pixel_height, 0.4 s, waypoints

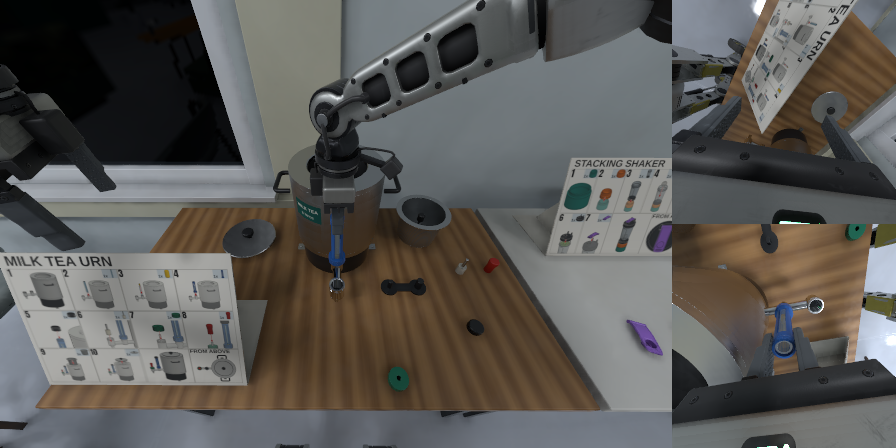R 3 310 315, 0 100 0, 3 0 -100, 27. L -329 194 225, 0 100 0, -34 0 94, 110. Base. Head 0 45. Camera 584, 0 71 71, 100 0 0

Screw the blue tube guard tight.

R336221274500504500511 L086206390 E499499
